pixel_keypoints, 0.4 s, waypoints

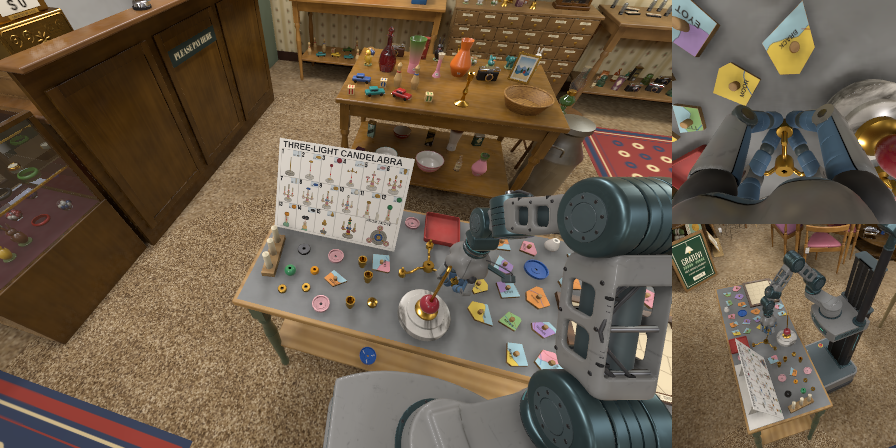R 342 166 832, 1 65 76, -100 1 1, 15, tips 0 -15 157, 17 0 157, 0 19 157, -17 0 158. Base. Head 8 50. Camera 789, 0 -64 -77

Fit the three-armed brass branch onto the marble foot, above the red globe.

R646530378632571393625571393t500528482i461500470m499458468r543500466 B500500500 E499500
